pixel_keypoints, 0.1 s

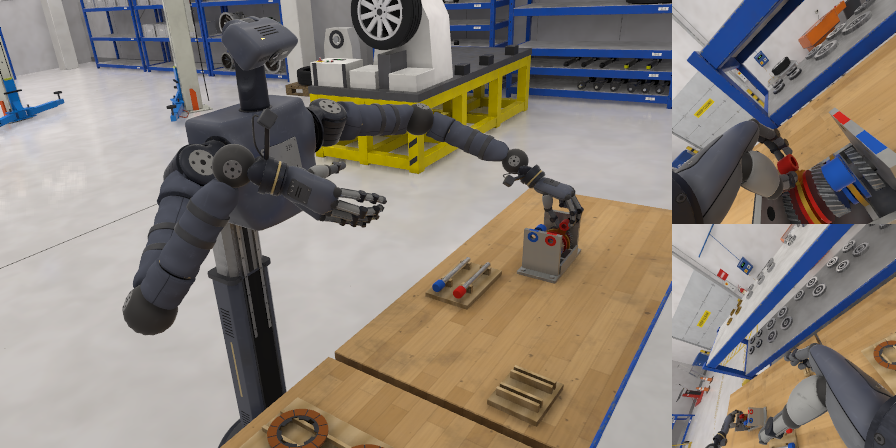R 41 -71 1004, 77 -13 63, 56 61 -56, 96, tips 15 -12 123, 21 106 124, 4 106 125, -13 107 122, -28 104 102. L 644 -4 1584, 33 92 23, -71 8 70, 23, tips 15 -27 124, 24 -65 125, 6 -65 125, -10 -42 56, -22 -42 51. Base. Camera 827, -8 -91 -41

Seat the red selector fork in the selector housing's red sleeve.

R468448500503412500541467500t500500500 L716437500718497502735495498t500503500i500497500m500497500r500500500l500500500 B500500500
